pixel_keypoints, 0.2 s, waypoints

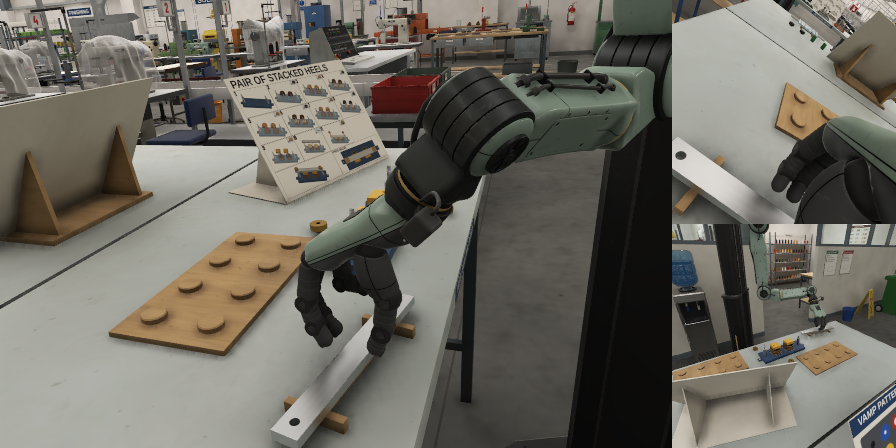R 17 119 548, 7 92 38, -86 -14 49, 38, tips 20 27 149, 30 84 150, 8 85 149, -13 48 79. Base. Camera 368, -7 -92 -38

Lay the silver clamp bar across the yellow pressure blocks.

R511534513542693509493671514t500502500i501500500m500500500r500500500 B501500500
